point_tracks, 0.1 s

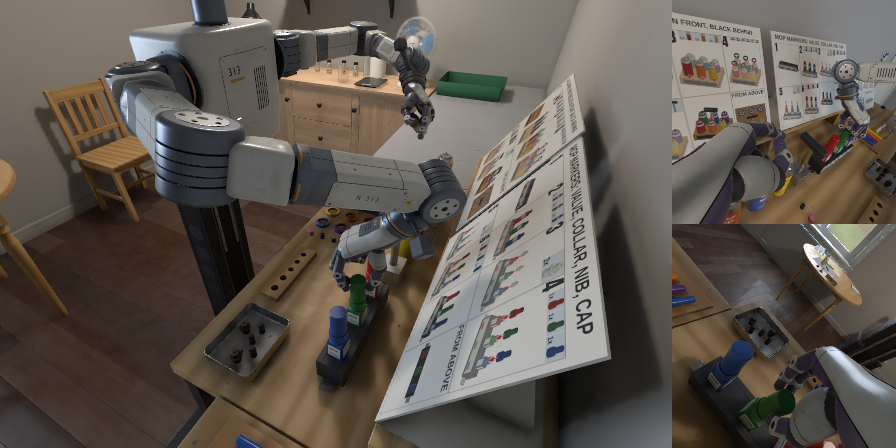R 41 107 613, 1 80 60, -99 -9 14, 26, tips 15 27 125, 24 69 125, 6 67 125, -10 40 66, -21 39 60. L 161 -228 835, -56 83 -3, -68 -43 59, 0, tips 33 -78 95, 28 -110 121, 5 -40 64, -9 -38 59, -22 -37 55. Base. Camera 601, -1 -80 -60
0: (360.2, 229.9, 0.542)
1: (370.3, 283.7, 0.610)
2: (345.2, 280.8, 0.617)
3: (0.015, 0.027, 0.125)
4: (0.024, 0.069, 0.125)
5: (0.006, 0.067, 0.125)
6: (-0.010, 0.040, 0.066)
7: (-0.021, 0.039, 0.060)
10: (427.2, 90.8, 0.838)
11: (397.2, 129.4, 0.841)
12: (403.6, 131.7, 0.829)
13: (0.033, -0.078, 0.095)
14: (0.028, -0.110, 0.121)
15: (0.005, -0.040, 0.064)
16: (-0.009, -0.038, 0.059)
17: (-0.022, -0.037, 0.055)
base: (0.000, 0.000, 0.000)

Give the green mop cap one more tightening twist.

0: (360.2, 229.9, 0.542)
1: (368.8, 283.6, 0.611)
2: (346.7, 280.9, 0.616)
3: (0.015, 0.027, 0.124)
4: (0.024, 0.064, 0.125)
5: (0.006, 0.062, 0.125)
10: (427.2, 90.8, 0.838)
11: (397.2, 129.5, 0.840)
12: (403.6, 131.7, 0.828)
14: (0.028, -0.111, 0.121)
15: (0.005, -0.041, 0.064)
16: (-0.010, -0.038, 0.058)
17: (-0.022, -0.037, 0.054)
